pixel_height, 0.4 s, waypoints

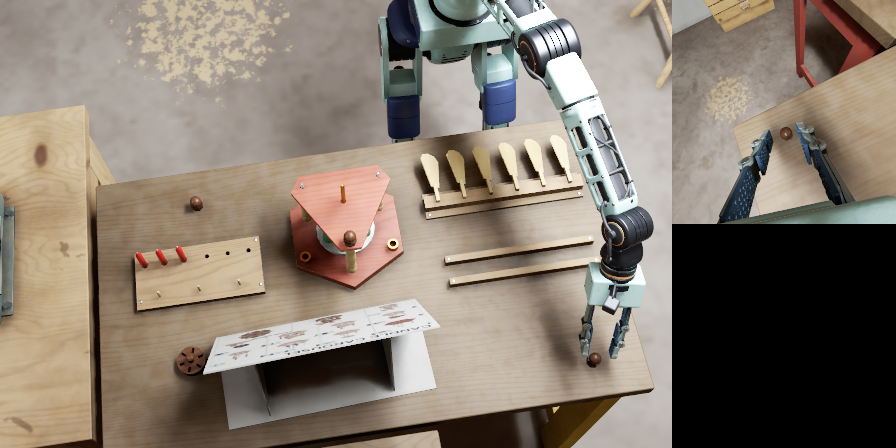R 446 1679 519, -4 86 -50, -100 0 8, 42. Base. Camera 1747, -4 90 43, 100 4 0

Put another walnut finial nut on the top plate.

R594353028501503500500 B500500500
